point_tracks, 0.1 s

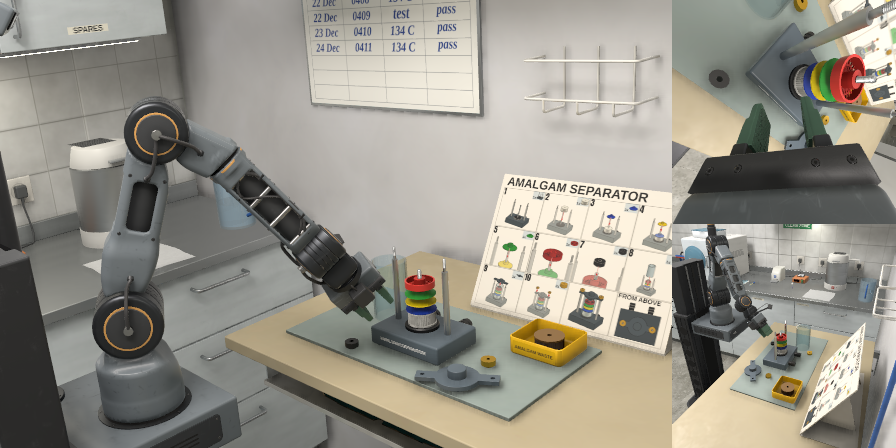R 72 147 1440, 54 53 65, 75 -66 -8, 40. Base. Camera 690, -9 -95 -29
0: (339.3, 270.0, 1.362)
1: (361.6, 311.9, 1.443)
2: (385.8, 291.1, 1.438)
base: (0.000, 0.000, 0.000)

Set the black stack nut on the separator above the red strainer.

0: (336.6, 265.2, 1.381)
1: (355.7, 316.1, 1.445)
2: (375.7, 292.3, 1.462)
